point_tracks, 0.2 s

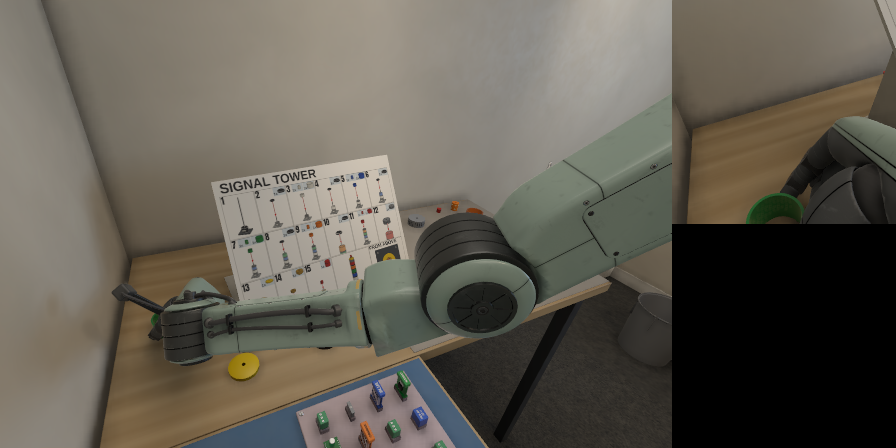R -324 185 638, -69 53 50, 25 -47 84, 30, tips 20 22 149, 20 88 150, 8 53 86, -13 48 77. Base. Camera 515, 4 -87 -50
0: (198.2, 292.1, 0.578)
1: (159.7, 327.5, 0.617)
2: (177.1, 309.3, 0.658)
3: (0.020, 0.022, 0.149)
4: (0.020, 0.088, 0.150)
5: (0.008, 0.053, 0.086)
6: (-0.013, 0.048, 0.077)
base: (0.000, 0.000, 0.000)

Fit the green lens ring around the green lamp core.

0: (197.7, 290.5, 0.576)
1: (162.0, 323.1, 0.621)
2: (174.1, 310.5, 0.650)
3: (0.021, 0.032, 0.148)
4: (0.021, 0.077, 0.148)
5: (0.008, 0.053, 0.082)
6: (-0.013, 0.048, 0.074)
